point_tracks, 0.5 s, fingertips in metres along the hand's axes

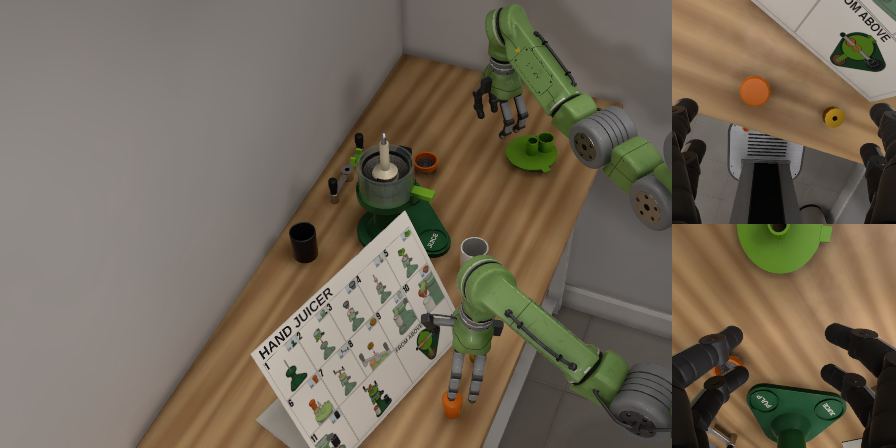R 360 -230 2067, 6 67 74, 51 62 -60, 62, tips 18 -39 147, 18 40 147, -18 39 147, -18 -38 147. L 231 243 1690, -4 58 81, 10 -81 59, 126, tips 18 74 147, 18 -74 147, -18 -74 147, -18 74 147. Base. Camera 1572, -8 -67 -74
0: (501.6, 76.6, 1.978)
1: (486.4, 108.9, 2.092)
2: (509.0, 129.5, 2.042)
3 thumb: (0.018, -0.039, 0.147)
4 index: (0.018, 0.040, 0.147)
5 middle: (-0.018, 0.039, 0.147)
6 ring: (-0.018, -0.038, 0.147)
10: (472.6, 324.2, 1.593)
11: (462.9, 322.1, 1.733)
12: (461.5, 393.9, 1.648)
13 thumb: (0.018, 0.074, 0.147)
14 index: (0.018, -0.074, 0.147)
15 middle: (-0.018, -0.074, 0.147)
16 ring: (-0.018, 0.074, 0.147)
base: (0.000, 0.000, 0.000)

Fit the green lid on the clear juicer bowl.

0: (540.1, 75.9, 2.049)
1: (525.3, 106.8, 2.164)
2: (546.0, 127.4, 2.112)
4 index: (0.018, 0.039, 0.147)
5 middle: (-0.018, 0.038, 0.146)
6 ring: (-0.018, -0.038, 0.146)
10: (472.3, 324.2, 1.593)
11: (462.7, 322.1, 1.733)
12: (461.3, 393.8, 1.648)
